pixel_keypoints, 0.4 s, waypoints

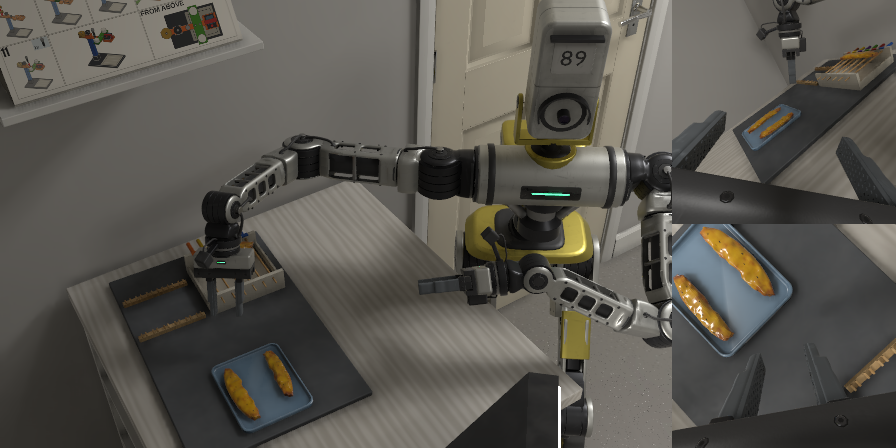R -216 168 1645, 1 95 30, -100 -2 9, 40. L 169 119 1580, -99 12 9, 10 1 100, 110. Base. Camera 1258, -4 -78 -63

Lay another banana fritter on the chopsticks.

R380602457408680465378694452 L650580500 B500500500
